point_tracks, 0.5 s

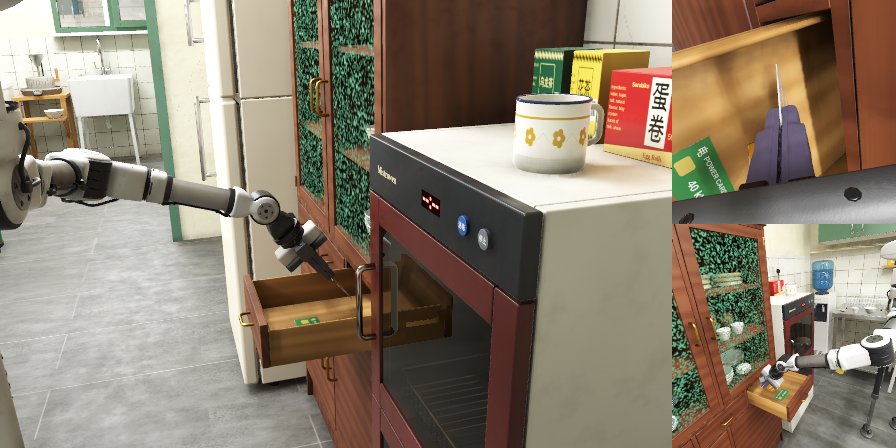R -19 114 1387, 62 67 40, 73 -68 0, 0. Camera 641, -3 -95 -32
0: (292.9, 237.9, 1.339)
1: (323.6, 275.3, 1.387)
2: (330.1, 269.2, 1.387)

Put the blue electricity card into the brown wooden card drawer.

0: (294.0, 247.9, 1.348)
1: (320.1, 288.6, 1.396)
2: (334.5, 275.4, 1.396)
